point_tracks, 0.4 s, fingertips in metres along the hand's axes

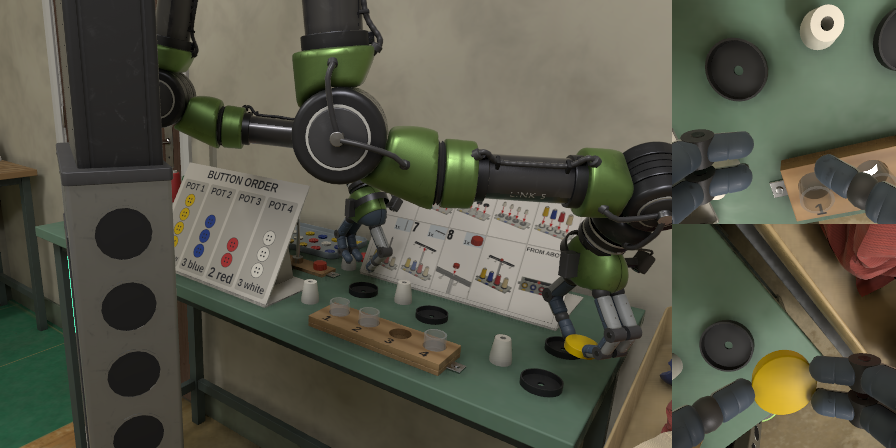R 319 161 709, -2 97 23, 31 23 -92, 33, tips 0 -26 129, 12 24 131, -12 24 130. L 48 80 1013, -6 96 28, 53 27 -80, 37, tips 0 28 129, 12 -27 131, -12 -27 130. Base. Camera 429, 3 -96 -27
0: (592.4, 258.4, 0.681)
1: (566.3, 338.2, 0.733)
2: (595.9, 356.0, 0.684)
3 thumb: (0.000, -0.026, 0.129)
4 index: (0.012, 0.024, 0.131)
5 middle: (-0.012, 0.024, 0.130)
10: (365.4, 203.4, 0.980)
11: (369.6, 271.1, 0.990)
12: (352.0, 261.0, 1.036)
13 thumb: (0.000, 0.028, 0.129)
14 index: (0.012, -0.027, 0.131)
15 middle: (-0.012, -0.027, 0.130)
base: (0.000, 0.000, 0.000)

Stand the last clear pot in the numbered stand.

0: (592.5, 258.5, 0.681)
1: (570.4, 340.6, 0.726)
2: (591.6, 353.4, 0.691)
3 thumb: (0.000, -0.022, 0.127)
4 index: (0.012, 0.019, 0.129)
5 middle: (-0.012, 0.019, 0.128)
10: (352.3, 170.6, 1.108)
11: (361.4, 229.7, 1.127)
12: (337.5, 224.9, 1.154)
13 thumb: (0.000, 0.027, 0.129)
15 middle: (-0.012, -0.026, 0.130)
